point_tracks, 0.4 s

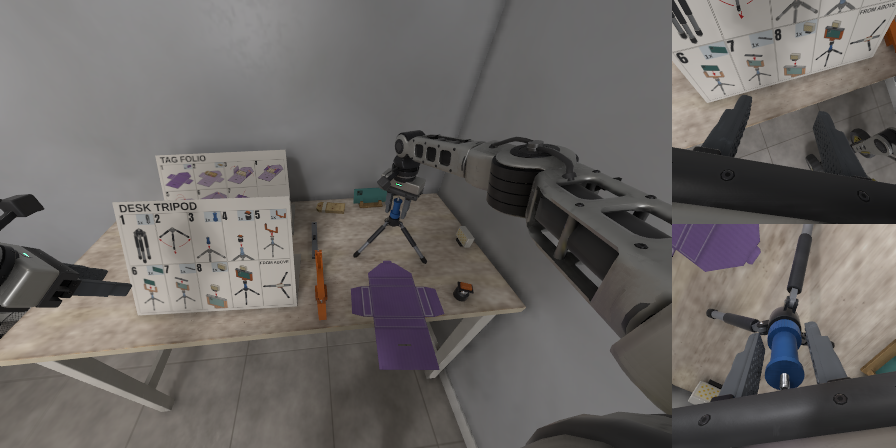R 184 -39 689, 0 75 66, -80 -39 45, 40. L -391 99 384, 21 34 92, 91 27 -31, 60. Base. Head -14 41. Camera 1339, 0 -75 -66
0: (402.5, 175.6, 0.609)
1: (404.0, 213.9, 0.675)
2: (386.1, 206.8, 0.702)
10: (-5.2, 270.5, 0.274)
11: (121.2, 289.3, 0.371)
12: (93.6, 272.8, 0.396)
base: (0.000, 0.000, 0.000)
head: (-0.244, 0.720)

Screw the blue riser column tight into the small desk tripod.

0: (402.5, 175.8, 0.610)
1: (401.4, 213.3, 0.679)
2: (388.6, 207.7, 0.700)
10: (-5.0, 270.3, 0.274)
11: (121.4, 289.2, 0.372)
12: (93.8, 272.7, 0.396)
